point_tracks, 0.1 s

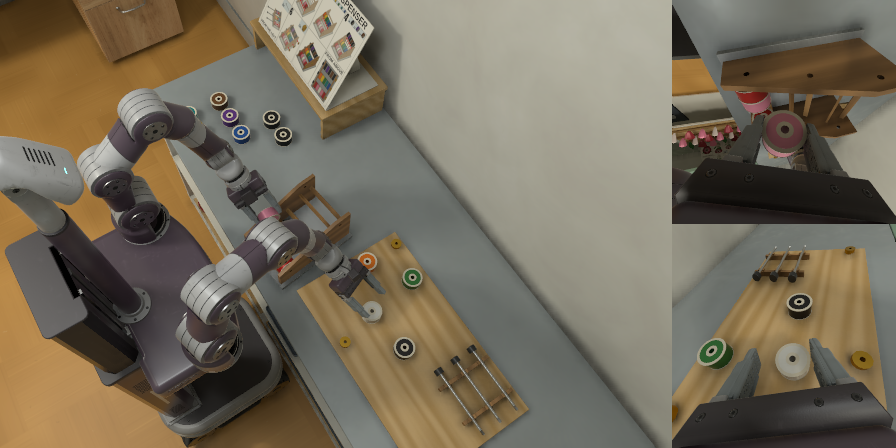R 96 207 1539, 65 68 34, -57 73 -37, 69. L -185 -27 1559, 48 65 59, 84 -53 -9, 55. Base. Camera 1548, 2 -43 -90
0: (341.9, 271.3, 1.498)
1: (379.9, 287.8, 1.556)
2: (361.7, 313.8, 1.522)
10: (240.9, 182.1, 1.488)
11: (277.8, 205.6, 1.555)
12: (254.8, 220.4, 1.562)
base: (0.000, 0.000, 0.000)

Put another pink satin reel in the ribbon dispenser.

0: (342.2, 271.7, 1.500)
1: (380.6, 288.3, 1.556)
2: (361.9, 314.2, 1.524)
10: (247.5, 201.4, 1.477)
11: (280.1, 226.8, 1.551)
12: (259.9, 241.1, 1.542)
